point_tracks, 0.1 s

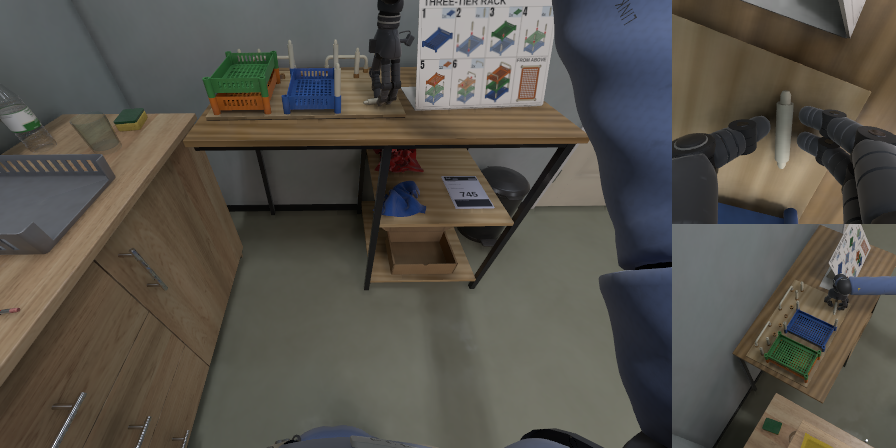R 141 -404 857, 1 69 72, 31 68 -66, 29, tips 0 -26 176, 15 25 177, -15 26 178. Base. Camera 379, 0 -69 -72
0: (384.5, 50.5, 0.771)
1: (376.8, 91.5, 0.874)
2: (383.3, 97.3, 0.841)
3: (0.000, -0.026, 0.176)
4: (0.015, 0.025, 0.177)
5: (-0.015, 0.026, 0.178)
base: (0.000, 0.000, 0.000)

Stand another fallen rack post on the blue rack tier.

0: (384.4, 51.3, 0.772)
1: (376.7, 92.2, 0.874)
2: (383.2, 98.0, 0.842)
